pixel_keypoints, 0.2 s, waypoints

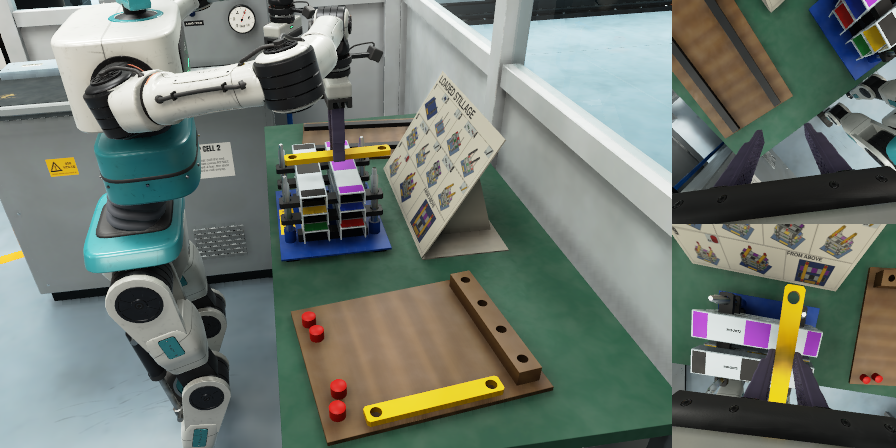R 3 -152 1167, 4 84 54, 16 53 -83, 29. L -131 -383 1517, 3 84 55, -38 52 -76, 68. Base. Camera 1539, -4 -84 -55

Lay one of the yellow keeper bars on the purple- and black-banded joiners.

R492297536494374524494379545 L448223500444297500458282500 B500500500
